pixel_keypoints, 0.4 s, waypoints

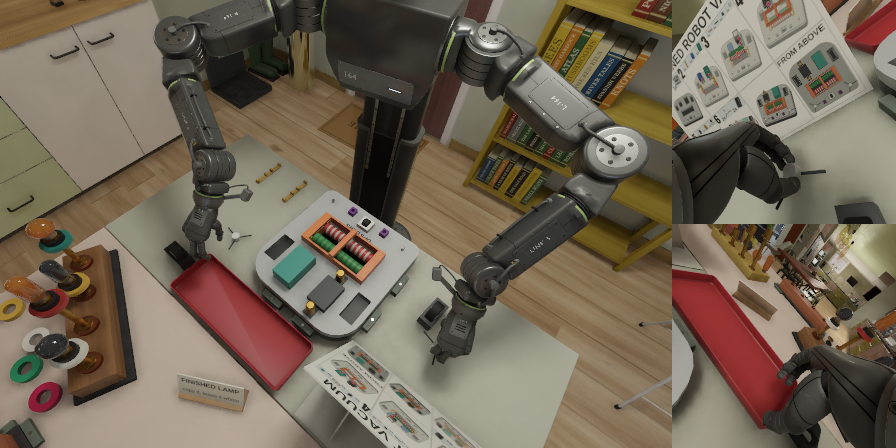R -295 53 811, -4 57 82, -43 73 -53, 41, tips 13 13 105, 20 66 105, 5 66 105, -8 34 55, -18 33 50. L 224 265 742, -4 58 82, 39 -74 55, 15, tips 13 -24 104, 20 -51 105, 5 -52 105, -8 -34 51, -17 -33 46. Base. Camera 813, 4 -57 -82

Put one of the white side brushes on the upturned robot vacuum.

R320481524351512521328539522t500500500i500500500m500501500r500500500l500500500 L611587510598618502591625518t501489496i499506498m500505497r499500497l500500498 B500500500
